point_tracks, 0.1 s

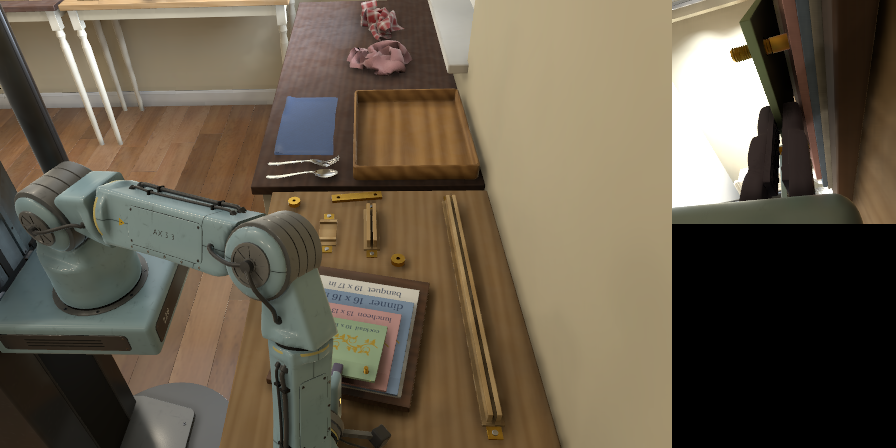R 2 251 891, 25 -55 80, 1 82 57, 4. Base. Camera 819, -4 -76 -65
0: (316.4, 436.2, 0.795)
1: (336.0, 368.8, 0.884)
2: (336.1, 378.3, 0.897)
base: (0.000, 0.000, 0.000)

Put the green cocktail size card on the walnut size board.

0: (316.9, 435.7, 0.795)
1: (336.4, 364.6, 0.879)
2: (336.6, 381.6, 0.903)
